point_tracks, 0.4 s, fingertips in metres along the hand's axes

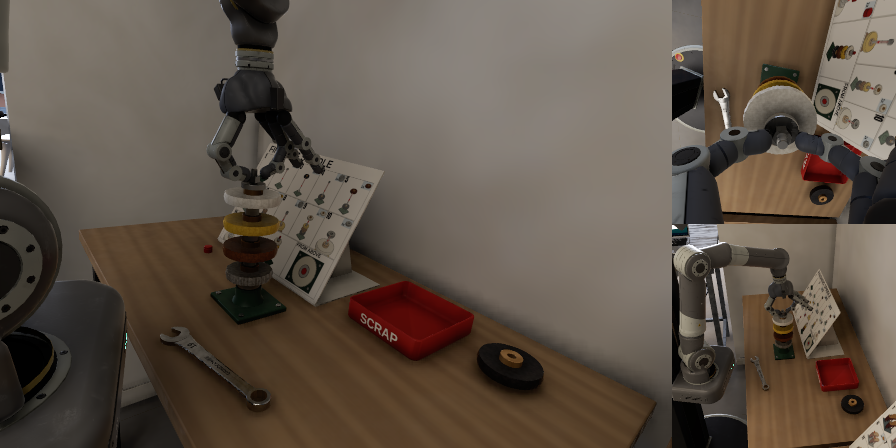R -140 -80 676, -6 94 33, 67 -20 71, 24, tips 0 -25 157, 30 125 157, 0 22 160, -30 124 157. Camera 374, 11 -95 -28
0: (254.1, 105.2, 0.636)
1: (243.8, 178.6, 0.660)
2: (264.5, 175.6, 0.691)
3 thumb: (0.000, -0.025, 0.157)
4 index: (0.030, 0.125, 0.157)
5 middle: (0.000, 0.022, 0.160)
6 ring: (-0.030, 0.124, 0.157)

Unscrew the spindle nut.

0: (253.1, 105.2, 0.640)
1: (241.6, 177.0, 0.672)
2: (267.0, 177.7, 0.677)
